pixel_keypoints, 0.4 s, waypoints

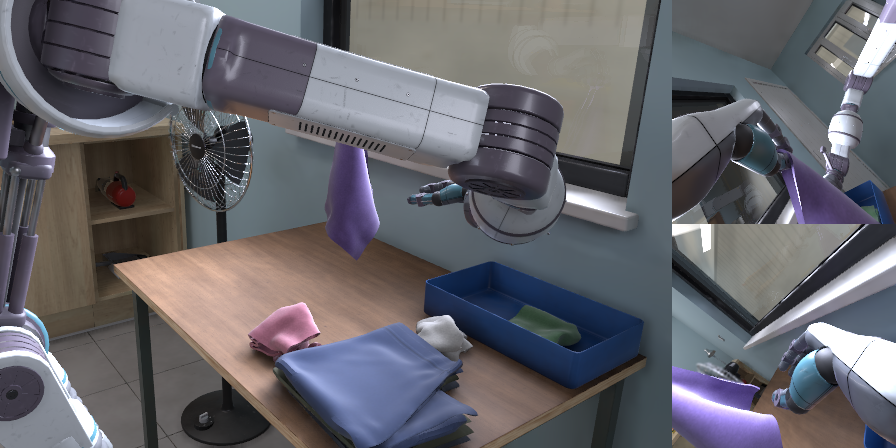R 187 -59 1384, -84 2 55, 53 -24 81, 35, tips 21 30 154, 30 86 154, 6 86 155. L 33 -256 1342, 75 64 -18, -39 63 67, 0, tips 22 -48 154, 30 -68 156, 6 -65 155. Base. Camera 619, 2 -95 -31

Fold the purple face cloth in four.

R627459511567461502578452507t500500500m500500500 L473264506508323496512312495t501485494i499513495m500504498 B500500500
